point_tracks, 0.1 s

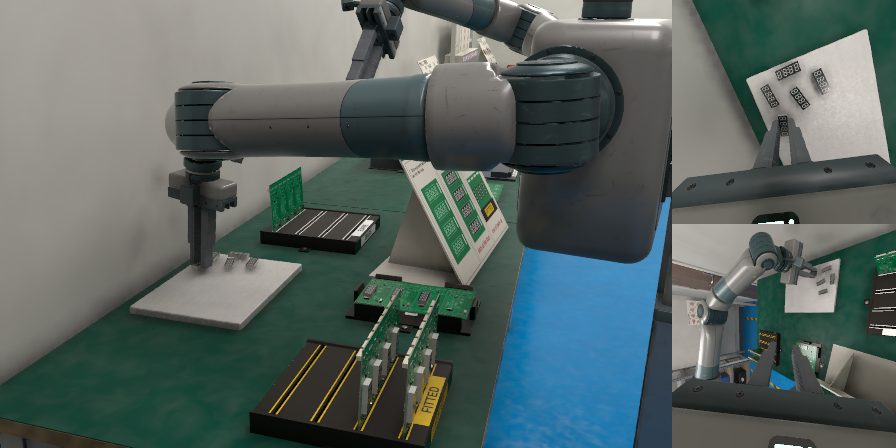R 39 -264 1318, -32 86 -39, 31 48 82, 30. L -260 69 1348, -8 94 34, 86 24 -45, 15. Base. Camera 516, 1 -95 -30
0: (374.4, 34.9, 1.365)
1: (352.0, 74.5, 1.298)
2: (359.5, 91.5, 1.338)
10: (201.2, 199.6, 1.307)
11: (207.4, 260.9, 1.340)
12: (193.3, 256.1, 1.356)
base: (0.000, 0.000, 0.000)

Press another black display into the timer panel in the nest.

0: (374.5, 34.9, 1.365)
1: (352.1, 74.4, 1.297)
2: (359.6, 91.5, 1.338)
10: (209.1, 186.0, 1.290)
11: (212.0, 247.3, 1.326)
12: (205.2, 244.2, 1.338)
